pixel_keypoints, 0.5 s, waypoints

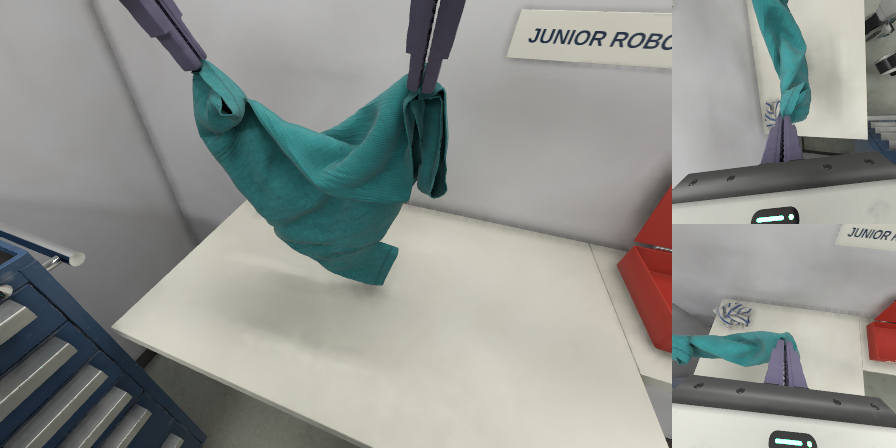R 85 -144 280, 13 26 96, 94 28 -21, 3. L -172 -198 341, 31 47 83, -30 88 -38, 2. Base. Head 0 40. Camera 1249, 0 -76 -64

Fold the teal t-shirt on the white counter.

R619094499572271501600278498 L249096499350255502357240497 E500500
